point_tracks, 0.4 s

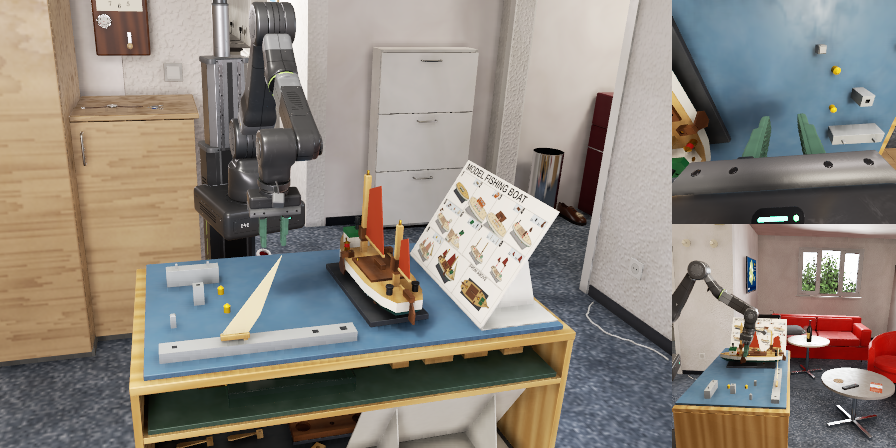R -140 37 1435, -6 88 48, -96 8 -26, 33. Base. Camera 713, 3 -94 -35
0: (273.0, 191.1, 1.378)
1: (284.1, 238.3, 1.442)
2: (260.6, 240.3, 1.428)
base: (0.000, 0.000, 0.000)

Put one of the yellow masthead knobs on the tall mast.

0: (231.1, 213.2, 1.419)
1: (243.1, 256.9, 1.488)
2: (219.8, 258.8, 1.474)
